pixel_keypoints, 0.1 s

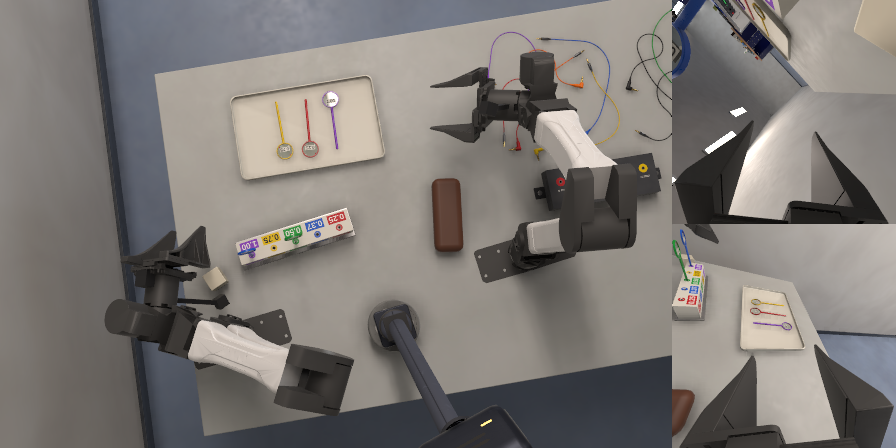R 189 -218 1214, -91 -11 40, -5 -93 -35, 75. L -277 20 1208, 5 -96 27, -82 11 56, 75. Camera 1315, 0 -13 -99

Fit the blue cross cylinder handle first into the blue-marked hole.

R637324494579375498569302502
